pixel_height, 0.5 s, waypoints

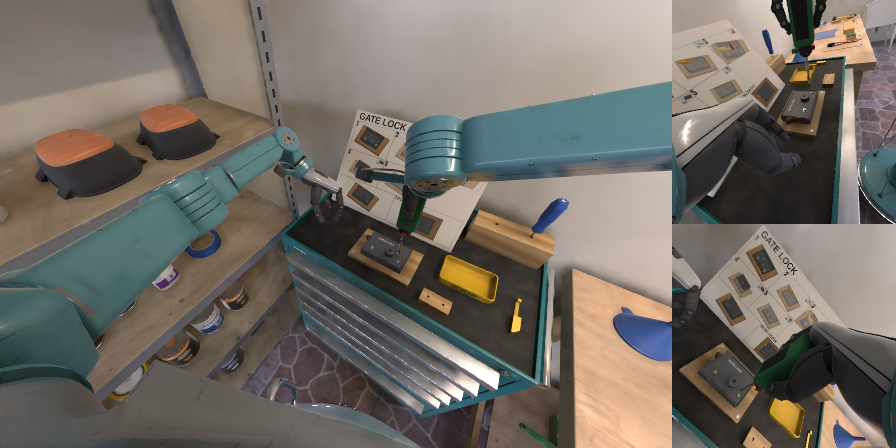R 156 330 348, 4 100 3, 45 -5 89, 36, tips 14 20 124, 25 71 126, 7 71 125. L -19 450 451, 5 91 -42, -99 0 -12, 13, tips 15 -27 124, 15 -66 125, 6 -44 74. Base. Camera 543, 0 73 69, 100 0 0

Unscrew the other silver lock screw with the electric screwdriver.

R414216202499500500485t503527493i498488497m499487496 L328216092500500500499t501500500i500500500m499500500 B500500500
